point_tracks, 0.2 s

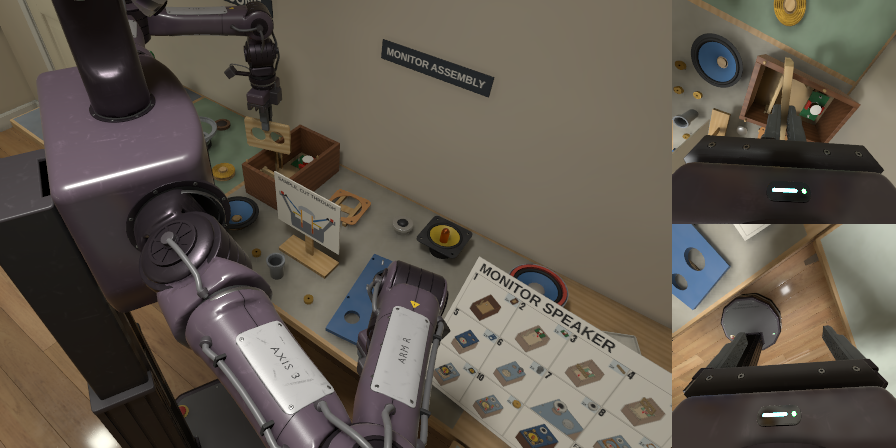R 77 285 825, -2 70 71, 45 64 -62, 110. L -191 -275 1325, -2 70 71, 32 -67 67, 8. Base. Camera 979, 2 -70 -71
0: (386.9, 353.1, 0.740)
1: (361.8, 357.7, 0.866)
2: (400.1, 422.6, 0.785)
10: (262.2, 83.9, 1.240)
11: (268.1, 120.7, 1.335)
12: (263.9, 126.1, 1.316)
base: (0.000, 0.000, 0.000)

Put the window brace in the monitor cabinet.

0: (386.3, 353.2, 0.739)
1: (361.3, 357.7, 0.865)
2: (399.7, 422.7, 0.784)
10: (278.0, 81.7, 1.251)
11: (282.8, 119.1, 1.344)
12: (278.7, 122.6, 1.331)
